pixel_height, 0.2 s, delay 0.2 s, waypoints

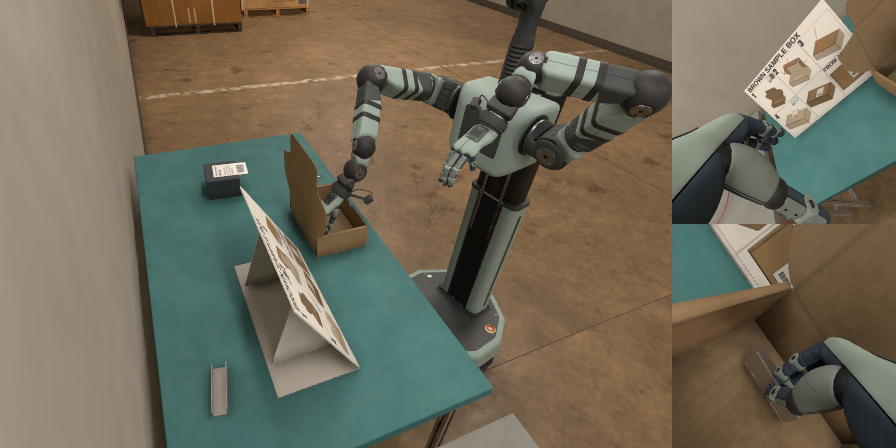R 10 825 1002, -1 100 -1, -86 -1 -51, 0, tips 13 34 104, 18 45 105, 4 43 105, -10 40 102. L 306 502 828, 0 100 0, 82 0 57, 81, tips 13 10 103, 18 -89 104, 3 -89 105, -11 -90 102. Base. Camera 854, 3 63 78, 100 -5 0

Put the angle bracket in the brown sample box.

R325228025500500500501t499513495i499491496m500495497r499499500 L457172352500500500500 B500500501
